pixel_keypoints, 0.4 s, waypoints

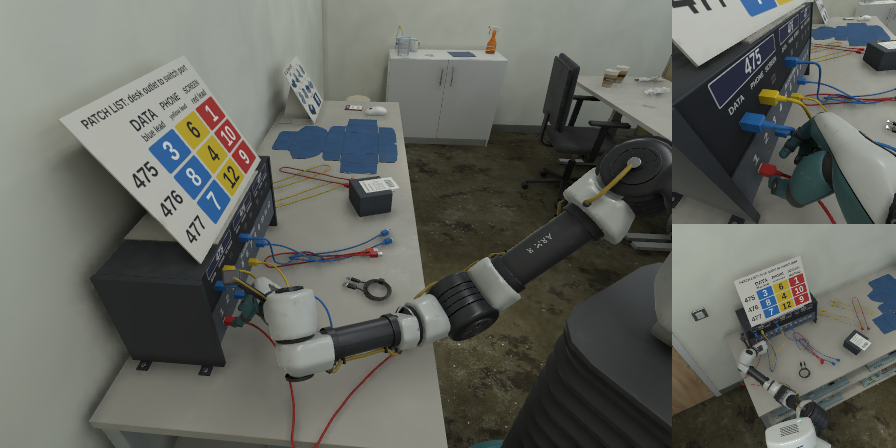R -192 179 749, -64 59 50, 10 -58 81, 14, tips 15 27 124, 15 67 125, 6 44 74, -10 40 66, -21 40 59. Base. Camera 683, 0 -81 -58

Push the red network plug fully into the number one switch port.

R437595513403648516407632507t501507498i501493498m500499500r500500500l500500500 B500500500
